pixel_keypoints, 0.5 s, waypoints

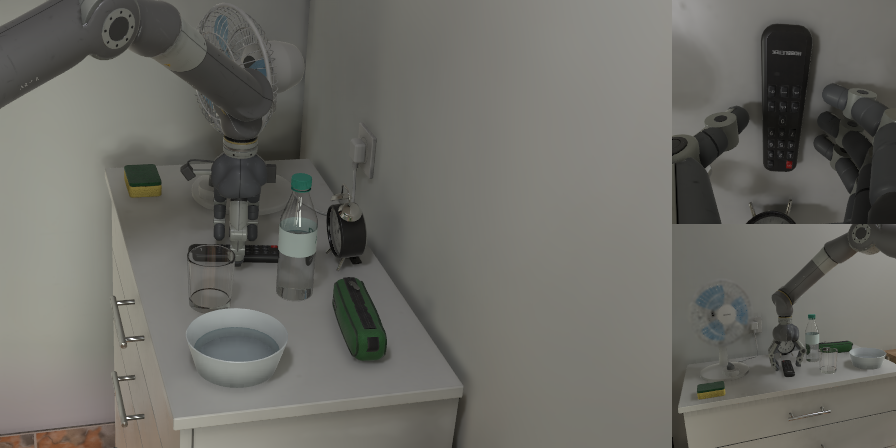R -181 31 2034, -8 90 44, -10 -44 89, 71, tips 0 -48 176, 30 46 178, 0 46 178, -30 46 178. Camera 967, 7 -90 -44

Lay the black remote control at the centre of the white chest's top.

R403442502401549501400513503t500500500i500499500m500500500r500500500
